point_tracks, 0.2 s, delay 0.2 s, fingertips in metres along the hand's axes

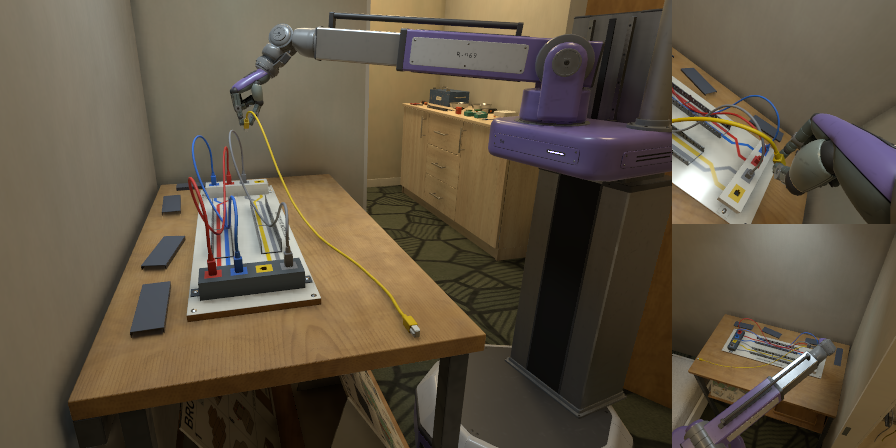R -233 -274 1186, 3 97 25, -96 10 -28, 0, tips 15 41 121, 16 64 122, 7 33 70, -8 29 64, -17 31 57. Base. Camera 349, 0 -94 -35
0: (243.4, 71.7, 1.156)
1: (250.7, 119.3, 1.189)
2: (243.1, 119.6, 1.183)
3 thumb: (0.015, 0.041, 0.121)
4 index: (0.016, 0.064, 0.122)
5 middle: (0.007, 0.033, 0.070)
6 ring: (-0.008, 0.029, 0.064)
7 little: (-0.017, 0.031, 0.057)
base: (0.000, 0.000, 0.000)

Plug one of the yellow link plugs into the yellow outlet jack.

0: (250.9, 93.1, 1.213)
1: (258.8, 136.6, 1.211)
2: (251.2, 137.0, 1.206)
3 thumb: (0.017, 0.057, 0.114)
4 index: (0.018, 0.046, 0.118)
5 middle: (0.007, 0.032, 0.070)
6 ring: (-0.009, 0.029, 0.063)
7 little: (-0.016, 0.031, 0.057)
